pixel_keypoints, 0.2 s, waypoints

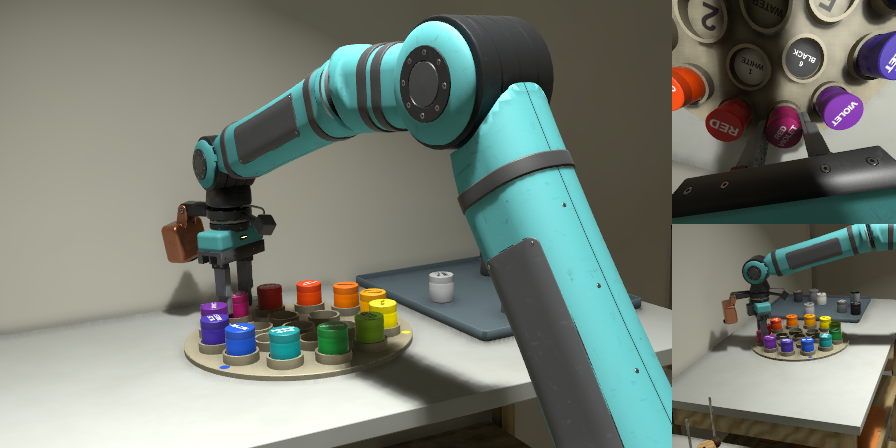R -159 125 1214, 5 98 17, -51 17 -85, 40. Camera 362, -5 -98 -17

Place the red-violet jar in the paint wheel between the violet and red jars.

R395504500413606504386623495
